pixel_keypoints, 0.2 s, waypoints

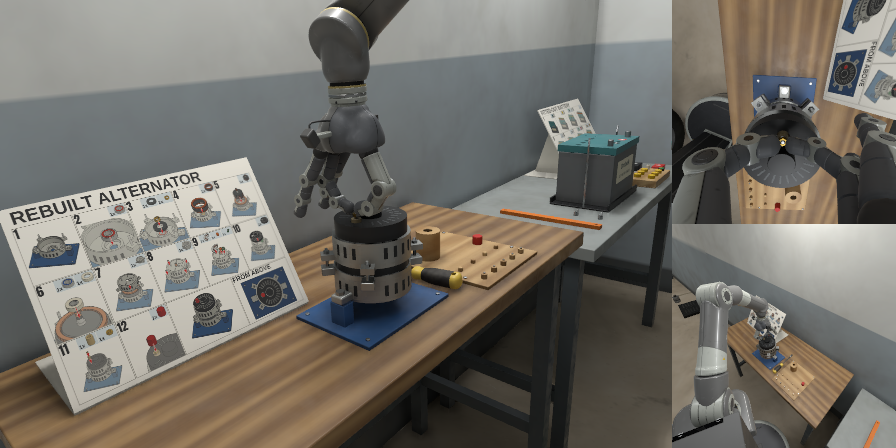R 30 -19 842, 7 95 32, -72 -17 67, 5, tips 0 -17 158, 30 100 175, 0 12 161, -30 99 175. Base. Camera 433, -7 -95 -31

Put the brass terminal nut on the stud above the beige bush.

R513373501525483498511478504t500498500i500511493m500505500r500511493 B500500500
